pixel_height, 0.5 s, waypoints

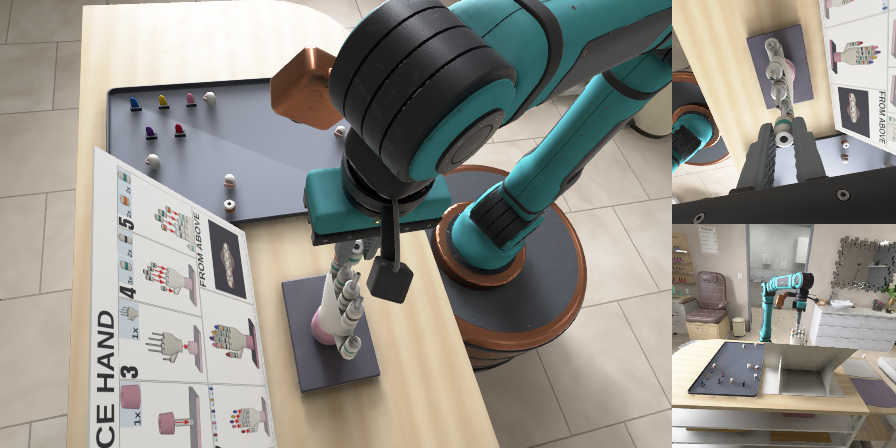R 72 412 193, 0 100 0, -98 0 -22, 17. Camera 692, 11 88 47, 99 -12 0

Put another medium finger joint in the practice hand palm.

R349262241500499500492
